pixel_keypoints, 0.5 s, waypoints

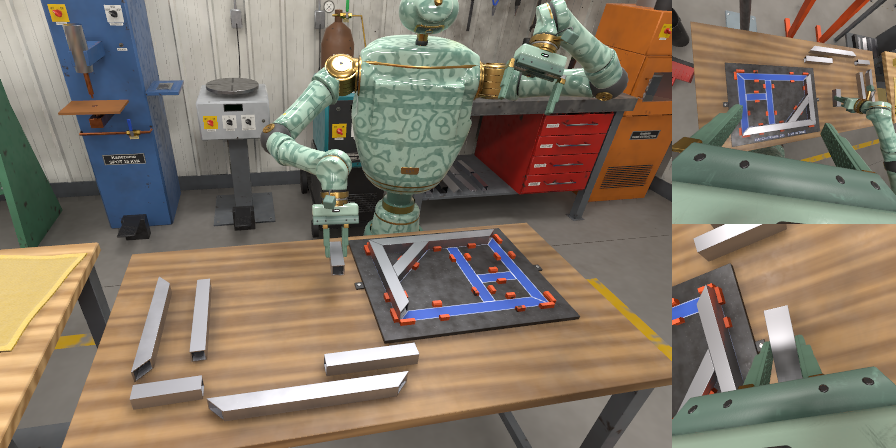R 0 70 1055, 3 99 13, -100 4 -9, 32. L 459 -296 1014, -29 96 1, -96 -29 -4, 110. Base. Camera 739, 3 -84 -54

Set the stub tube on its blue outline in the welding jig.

R530488466545555480539560473 L703245500663304500713328500 B500501500
